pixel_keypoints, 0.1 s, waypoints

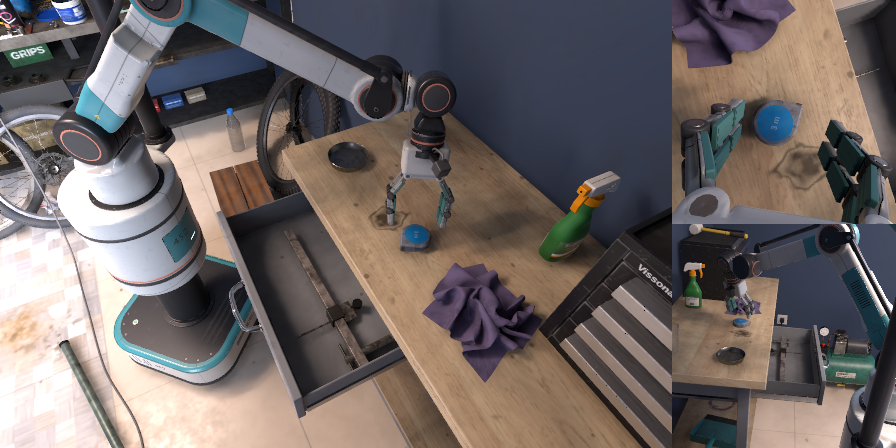R 169 -17 848, -3 87 50, -100 -7 5, 92. Camera 873, -1 -64 -77

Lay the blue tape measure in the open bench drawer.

R590405503609487503556481506
